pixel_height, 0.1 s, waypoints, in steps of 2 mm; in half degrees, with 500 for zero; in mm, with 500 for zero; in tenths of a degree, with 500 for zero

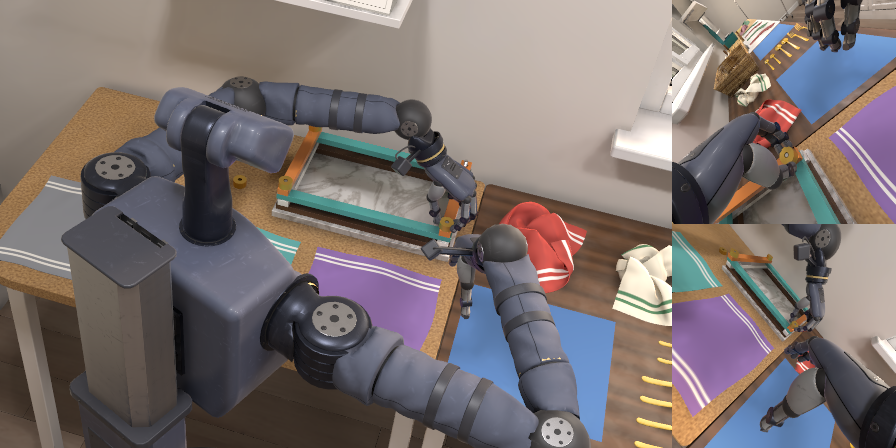R 309 1212 1144, 0 100 0, -4 0 100, 96, tips 15 -12 123, 21 106 124, 4 106 125, -13 107 122, -28 104 102. L 314 1276 1369, 0 100 0, -93 0 37, 18, tips 16 -29 124, 24 -63 125, 6 -61 125, -10 -43 56, -22 -42 51. Base. Camera 2144, 5 69 72, 100 -8 0

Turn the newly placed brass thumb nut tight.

R460285466500502500500 L447220434500503500482t492470487i498513495m500516492r500500500l501500500 B501500500
